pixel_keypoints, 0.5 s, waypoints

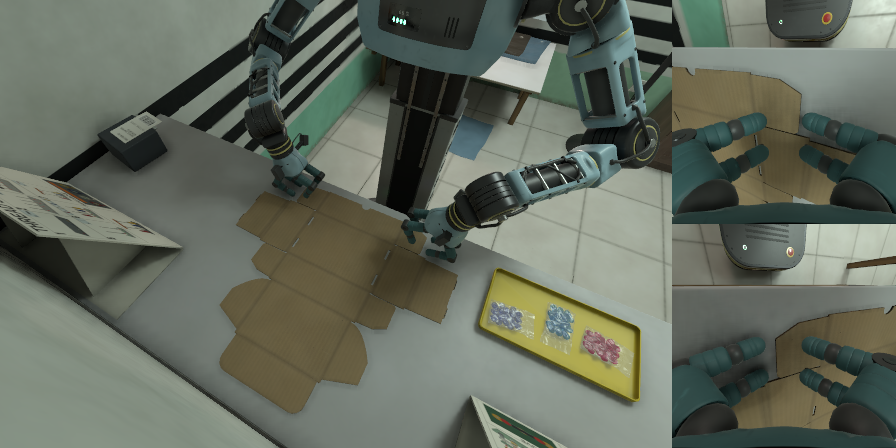R -80 -79 847, 34 67 66, 82 14 -56, 31, tips 19 -24 109, 19 23 109, -19 23 109, -19 -23 109. L 190 43 737, -33 40 86, 82 57 5, 30, tips 19 23 109, 19 -23 109, -19 -23 109, -19 23 109. Base. Camera 653, -1 -57 -82

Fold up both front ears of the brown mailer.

R454403499465456502482459497t500499501i500500500m500500500r500499501 L606493548583531543567514543t500500500i500500499m500500499r500500500 B500500500
